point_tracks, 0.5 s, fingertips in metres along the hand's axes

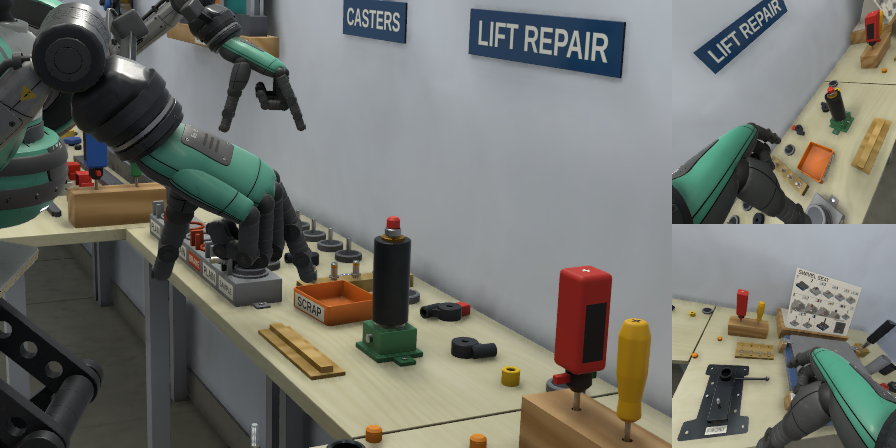R -81 36 881, 0 85 52, 100 2 -2, 72, tips 15 -12 123, 15 105 124, 6 44 75, -10 40 66, -21 39 60. L -112 -153 1676, 2 99 12, -100 1 9, 72, tips 15 12 123, 15 -105 124, 6 -44 74, -10 -40 66, -22 -39 60. Camera 535, 2 -97 -23
0: (227.1, 133.5, 0.819)
1: (177.3, 266.3, 0.882)
2: (291.4, 268.2, 0.880)
3 thumb: (0.015, -0.012, 0.123)
4 index: (0.015, 0.105, 0.124)
5 middle: (0.006, 0.044, 0.075)
6 ring: (-0.010, 0.040, 0.066)
7 little: (-0.021, 0.039, 0.060)
10: (259.9, 43.6, 1.661)
11: (232.4, 123.5, 1.680)
12: (291.9, 122.5, 1.672)
13 thumb: (0.015, 0.012, 0.123)
14 index: (0.015, -0.105, 0.124)
15 middle: (0.006, -0.044, 0.074)
16 ring: (-0.010, -0.040, 0.066)
17 little: (-0.022, -0.039, 0.060)

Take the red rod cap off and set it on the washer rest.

0: (322.9, 180.3, 0.873)
1: (267.0, 277.3, 0.958)
2: (371.5, 277.7, 0.962)
4 index: (0.015, 0.106, 0.124)
5 middle: (0.006, 0.044, 0.074)
10: (259.9, 43.3, 1.661)
11: (232.5, 123.3, 1.680)
12: (291.8, 122.3, 1.672)
14 index: (0.015, -0.106, 0.124)
15 middle: (0.006, -0.043, 0.074)
17 little: (-0.021, -0.039, 0.060)
